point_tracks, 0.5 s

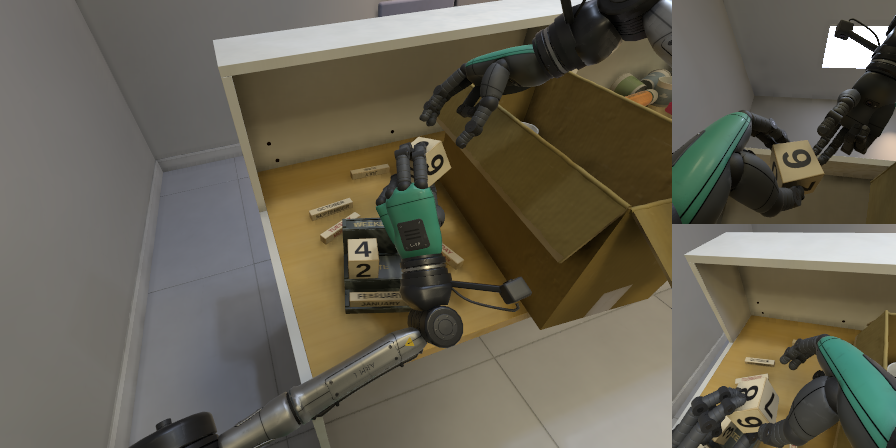R 163 -145 477, -53 75 39, -28 -59 76, 76, tips 15 1 124, 23 92 125, 7 93 125, -10 40 66, -21 39 60. L 128 -83 478, 20 -73 66, 49 66 58, 45, tips 15 -16 124, 24 -76 126, 6 -76 125, -11 -43 56, -22 -41 51. Base. Head 16 31. Camera 482, -6 -73 -68
0: (504.7, 46.6, 0.430)
1: (464.2, 137.8, 0.440)
2: (428.8, 114.3, 0.513)
3: (0.015, 0.001, 0.124)
4: (0.023, 0.092, 0.125)
5: (0.007, 0.093, 0.125)
6: (-0.010, 0.040, 0.066)
7: (-0.021, 0.039, 0.060)
10: (418.5, 225.9, 0.399)
11: (428.2, 182.6, 0.497)
12: (413.7, 149.5, 0.460)
13: (0.015, -0.016, 0.124)
14: (0.024, -0.076, 0.126)
15: (0.006, -0.076, 0.125)
16: (-0.011, -0.043, 0.056)
17: (-0.022, -0.041, 0.051)
base: (0.000, 0.000, 0.000)
head: (0.274, 0.549)

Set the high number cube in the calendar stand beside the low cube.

0: (484.1, 73.8, 0.441)
1: (444.1, 159.7, 0.455)
2: (416.3, 139.7, 0.514)
3: (0.015, 0.012, 0.124)
4: (0.023, 0.083, 0.125)
5: (0.007, 0.083, 0.125)
6: (-0.010, 0.041, 0.066)
10: (418.4, 225.9, 0.399)
11: (426.6, 179.1, 0.493)
12: (415.4, 153.6, 0.464)
13: (0.016, -0.037, 0.120)
14: (0.023, -0.067, 0.124)
15: (0.006, -0.066, 0.123)
base: (0.000, 0.000, -0.001)
